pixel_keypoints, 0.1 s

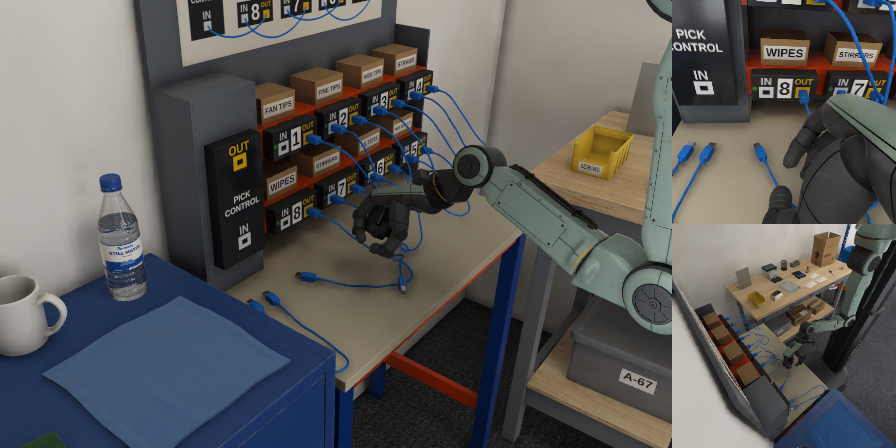R 56 46 1177, -46 86 20, -49 -43 75, 12, tips 22 34 129, 24 78 131, 8 52 89, -14 48 79. Base. Camera 714, 2 -88 -48

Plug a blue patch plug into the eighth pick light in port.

R565454503545548496531536497t499500500i500500500m500500500r500500499 B500500500
